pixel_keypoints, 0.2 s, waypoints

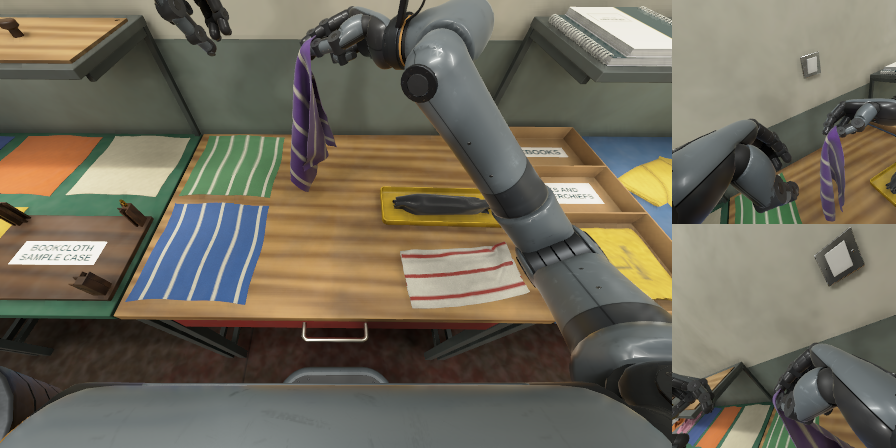R -41 -287 415, -94 19 27, -1 -82 57, 0, tips 17 42 122, 24 54 124, 6 52 123, -14 42 56. L -173 -264 354, 39 47 79, -11 88 -47, 27, tips 17 -25 123, 25 -69 125, 6 -69 124, -13 -40 66. Base. Head 0 55. Camera 1306, 0 -57 -82

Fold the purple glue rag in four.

R555193475479240469479233470t502514494i499491497m500495497r500500500 L259111576350255531363228540t500502500i500498500m500498500r500500499 E501500
